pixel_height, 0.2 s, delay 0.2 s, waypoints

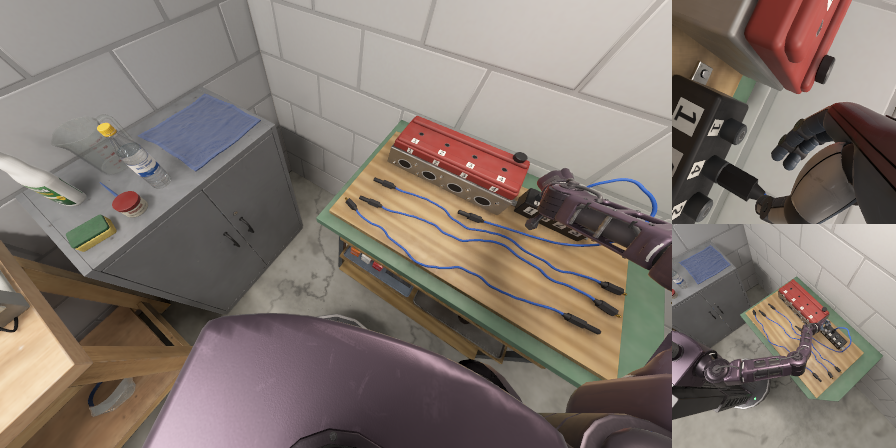R 601 486 359, 88 47 5, -11 10 99, 31, tips 12 18 104, 19 61 106, 5 61 105, -9 34 55, -18 32 50. Base. Head 15 61. Camera 633, 0 88 48, 100 0 0

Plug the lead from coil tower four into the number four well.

R550195146509505523501t500499500i500500500m500500500r500500500l501500499 B500500500 E502501
